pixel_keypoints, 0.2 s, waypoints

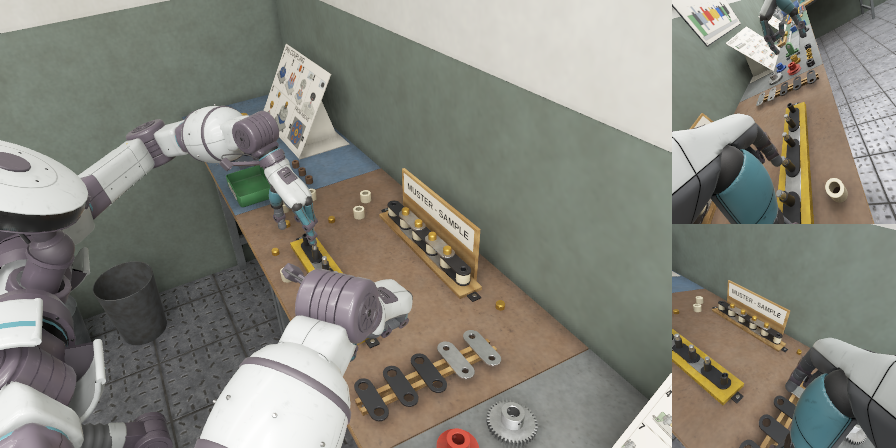R 63 188 879, -6 67 74, 77 -43 47, 54, tips 22 7 153, 21 108 155, 9 54 93. L -94 16 1254, 10 81 58, -73 -34 60, 58, tips 22 -4 153, 22 -111 155, 9 -55 92. Base. Camera 1693, -10 -81 -58

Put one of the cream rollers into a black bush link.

R545602500521680502551648499t500500500m500500500 L447465496443520492466533501t500500500m500500500 B500500500
